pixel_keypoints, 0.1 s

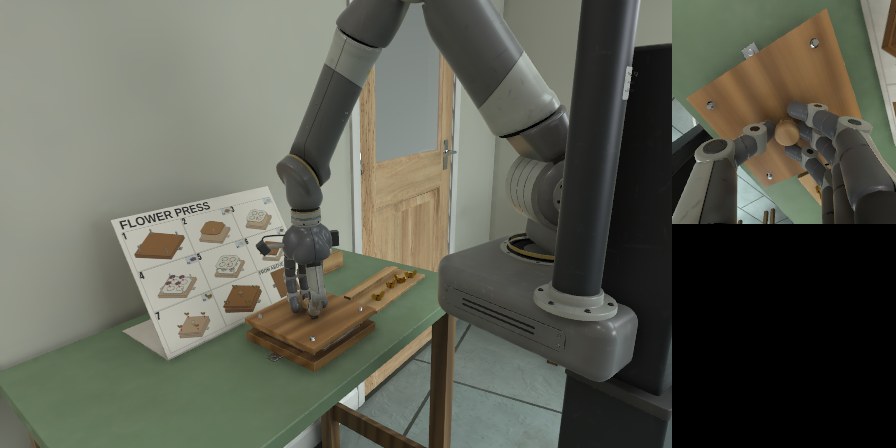R -53 166 914, 3 96 28, -31 -25 92, 23, tips 0 -21 176, 30 13 175, 0 25 179, -30 13 175. Base. Camera 1279, -3 -96 -27

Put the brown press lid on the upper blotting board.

R471540502476625510472616494t500510496i500500500m500482494r500500500 B500500500
